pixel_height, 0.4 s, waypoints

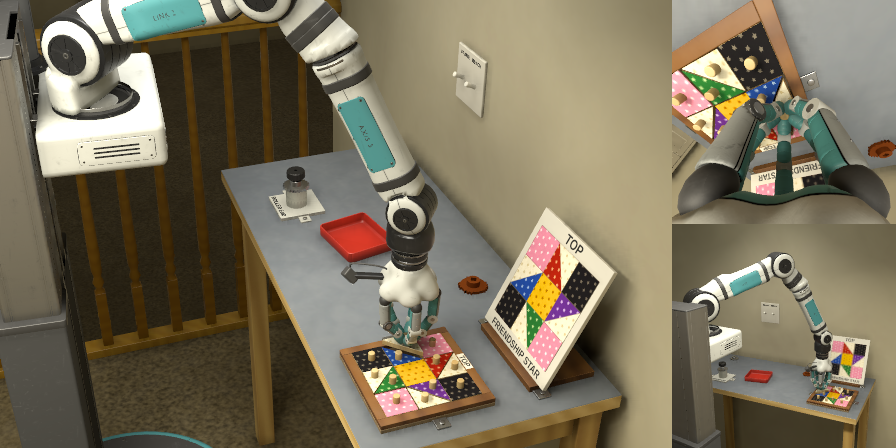R 116 1012 1277, 0 100 0, 85 0 52, 6, tips 0 -10 147, 11 -3 147, 7 10 146, -6 9 147, -10 -3 147. Base. Camera 1060, 0 53 85, 100 0 0

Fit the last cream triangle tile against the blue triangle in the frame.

R407333046500501500494t501515491i487502493m489488490r512483487l511504494 B500500500
